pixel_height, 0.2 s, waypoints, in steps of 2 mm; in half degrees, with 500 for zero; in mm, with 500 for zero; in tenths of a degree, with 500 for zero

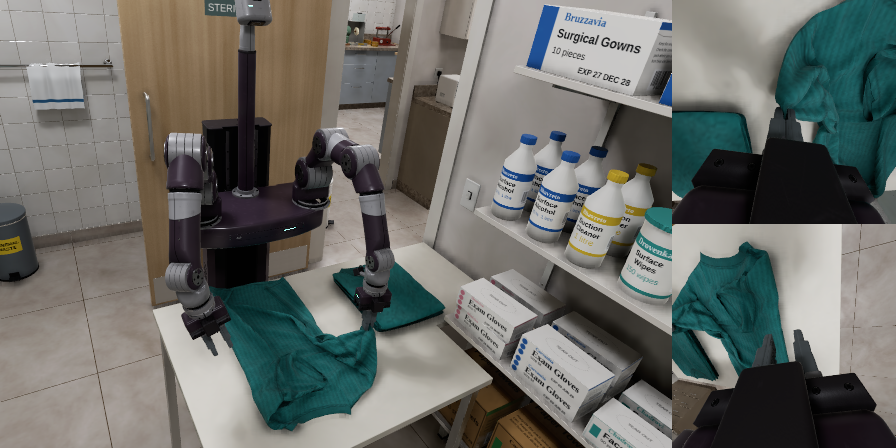R -194 825 835, 31 95 9, -82 32 -47, 28. L 188 904 1043, -2 100 -4, -95 -3 -31, 4. Base. Camera 1815, 5 48 87, 99 -10 0

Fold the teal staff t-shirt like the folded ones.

R220344495 L371323451501507498498 B500500500
